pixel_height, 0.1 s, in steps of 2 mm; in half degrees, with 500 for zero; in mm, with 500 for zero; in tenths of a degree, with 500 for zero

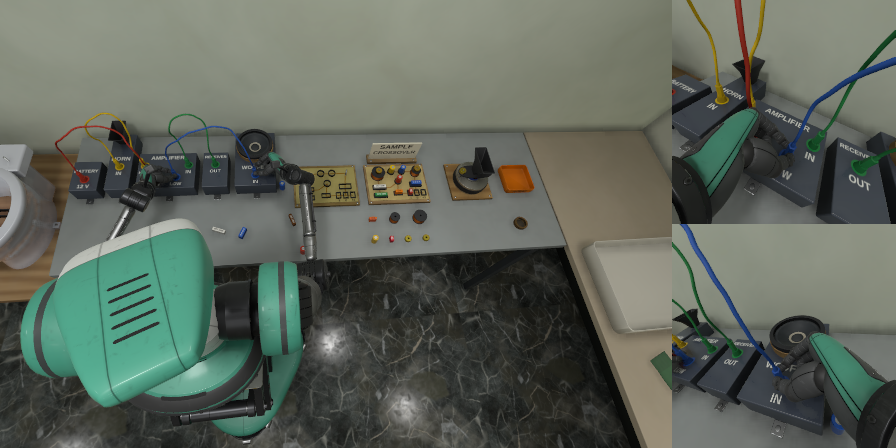R -176 1110 724, -76 65 -4, -11 -6 99, 2, tips 17 34 124, 16 58 126, 7 45 62, -10 43 56, -22 42 51. L -469 1113 690, 52 69 51, 73 -4 -68, 2, tips 15 -34 124, 16 -58 126, 6 -45 63, -10 -43 56, -22 -41 51. Base. Camera 2003, 9 90 42, 99 -10 0

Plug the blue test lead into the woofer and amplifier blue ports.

R258169448500500500503t500497500i500502500m500500500r500499501l500500500 L169174447500500500503t501503500i500498499m500500500r500500500l500500500 B500500500
